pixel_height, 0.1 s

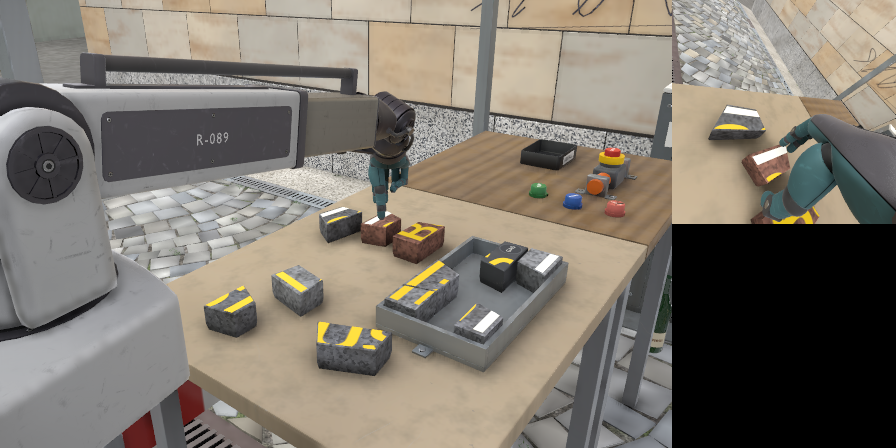R 78 443 1085, 2 100 -1, 6 1 100, 65, tips 15 7 122, 24 87 123, 7 87 123, -9 31 79, -18 32 70. Base. Camera 533, -1 41 91, 100 2 0

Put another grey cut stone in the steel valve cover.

R354197090501452502500t500501500i500501500m500499500r500500499l500500501 B500500500
